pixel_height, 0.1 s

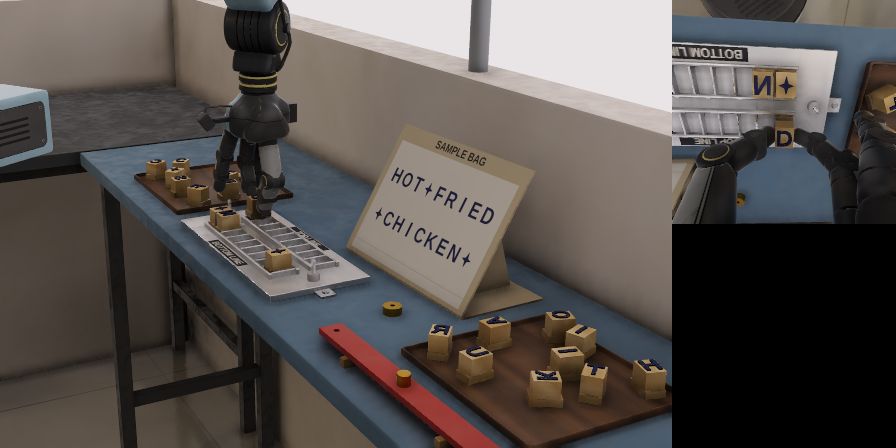R -124 483 1533, -2 100 3, -46 -3 89, 18, tips 0 -22 175, 30 99 175, 0 20 177, -30 95 176. Camera 535, 0 33 95, 100 0 0

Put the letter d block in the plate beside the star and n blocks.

R258200046500501500486t500511496i500500500m500482493r500500500
